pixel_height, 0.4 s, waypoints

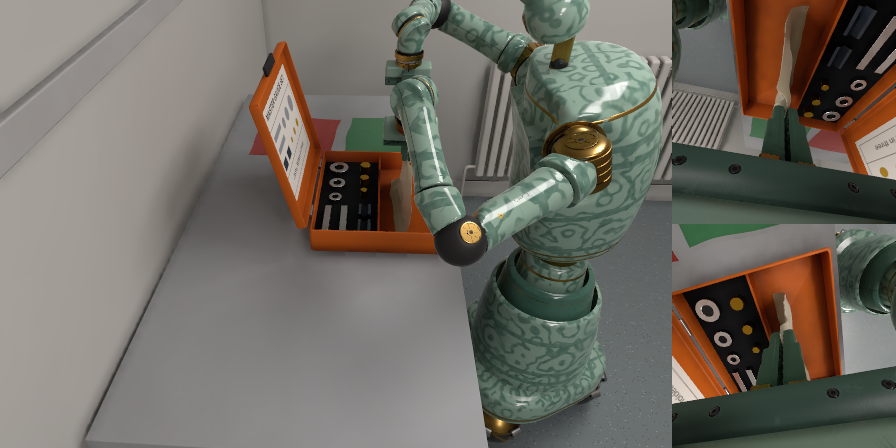R 165 623 1252, 0 100 0, 100 0 -10, 2. L 147 630 1036, 4 88 47, -100 0 10, 2. Base. Camera 861, -2 62 78, 100 2 0

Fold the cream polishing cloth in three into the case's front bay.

R411111229500500500498 L414157223500500500498 B500500500
